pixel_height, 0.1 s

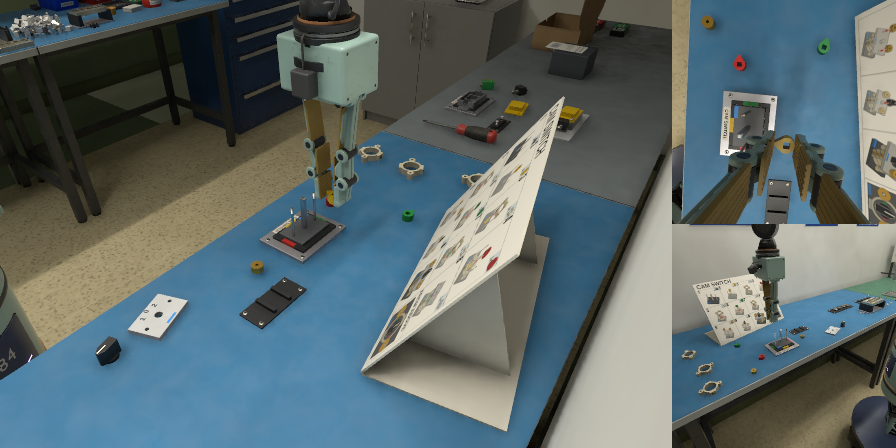R -9 421 677, 2 100 0, 78 -2 -63, 26. Base. Camera 553, 0 59 81, 100 1 0

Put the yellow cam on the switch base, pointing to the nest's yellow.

R307180126500496502498 B500500500
